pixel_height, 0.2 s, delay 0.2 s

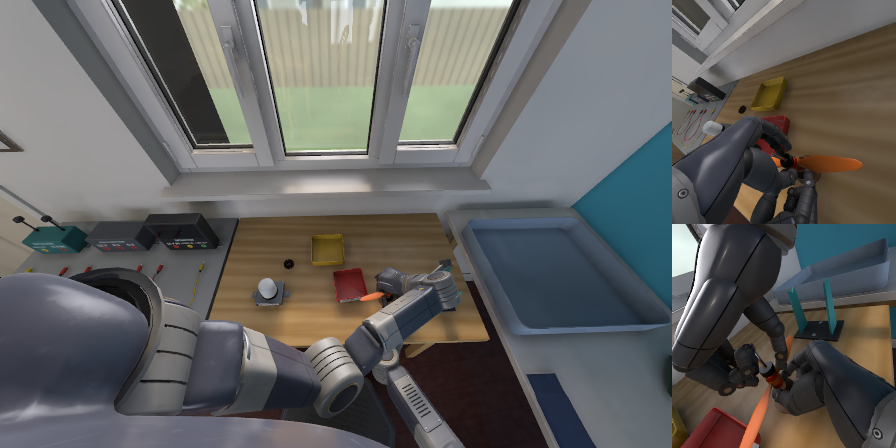R 179 745 291, -24 53 82, 96 0 28, 4, tips 15 33 124, 16 59 125, 7 45 63, -10 43 56, -22 42 51. L 175 702 298, 1 100 -1, 69 -1 -72, 28, tips 15 -25 124, 24 -68 125, 6 -68 126, -10 -40 66, -22 -39 59. Base. Camera 786, 0 78 63, 100 0 0

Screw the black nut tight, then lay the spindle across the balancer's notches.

R388295041500500500496t504532486i507468482r500500500l500500500 L389288086500437501499t500500500i500500500m500500500r500500500l500500500 B500500500
